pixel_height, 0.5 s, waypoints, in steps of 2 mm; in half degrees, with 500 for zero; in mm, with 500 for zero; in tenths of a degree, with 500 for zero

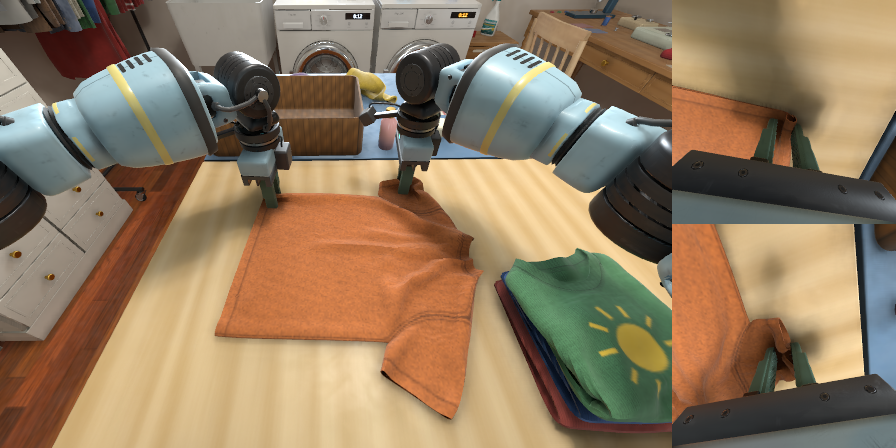R 138 359 434, 1 100 0, 7 -1 100, 22. L -122 359 393, 0 100 0, 7 0 100, 20. Base. Camera 1173, 0 74 67, 100 0 0

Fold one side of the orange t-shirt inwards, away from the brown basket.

R402185406500500500491 L272199406500500500491 B500500500
